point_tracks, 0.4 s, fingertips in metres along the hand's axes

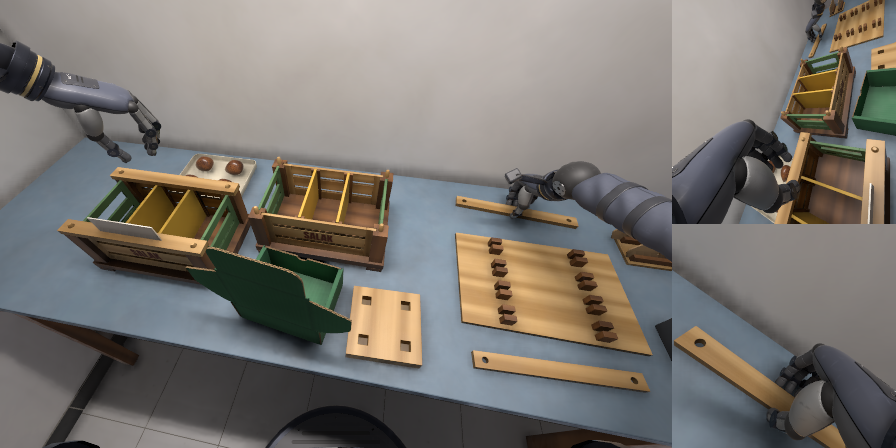R 468 -44 786, 0 62 78, 22 -76 61, 27, tips 15 22 125, 21 65 126, 4 64 126, -13 62 122, -28 68 109. L -341 -125 509, 0 62 79, -84 43 -34, 24, tips 15 -27 124, 21 -67 126, 4 -66 125, -12 -67 122, -27 -69 109. Base. Head 0 52. Camera 607, 0 -62 -78
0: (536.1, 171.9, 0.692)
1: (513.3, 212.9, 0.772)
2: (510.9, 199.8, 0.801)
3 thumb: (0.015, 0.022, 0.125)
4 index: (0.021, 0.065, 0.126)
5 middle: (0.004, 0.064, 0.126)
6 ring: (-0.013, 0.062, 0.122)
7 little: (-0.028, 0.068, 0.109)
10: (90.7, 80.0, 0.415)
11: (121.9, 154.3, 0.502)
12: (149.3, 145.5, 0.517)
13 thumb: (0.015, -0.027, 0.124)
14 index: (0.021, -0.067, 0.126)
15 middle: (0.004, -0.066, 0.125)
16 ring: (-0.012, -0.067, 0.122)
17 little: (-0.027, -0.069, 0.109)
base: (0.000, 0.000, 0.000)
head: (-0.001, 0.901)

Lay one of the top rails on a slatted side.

0: (537.2, 170.2, 0.688)
1: (513.7, 209.2, 0.773)
2: (512.1, 200.8, 0.792)
3 thumb: (0.016, 0.043, 0.120)
4 index: (0.021, 0.054, 0.123)
5 middle: (0.004, 0.062, 0.125)
6 ring: (-0.013, 0.058, 0.122)
7 little: (-0.028, 0.061, 0.109)
10: (90.6, 80.1, 0.415)
11: (121.8, 154.3, 0.502)
12: (149.2, 145.5, 0.517)
15 middle: (0.004, -0.065, 0.125)
16 ring: (-0.012, -0.068, 0.122)
17 little: (-0.027, -0.070, 0.109)
head: (0.001, 0.901)
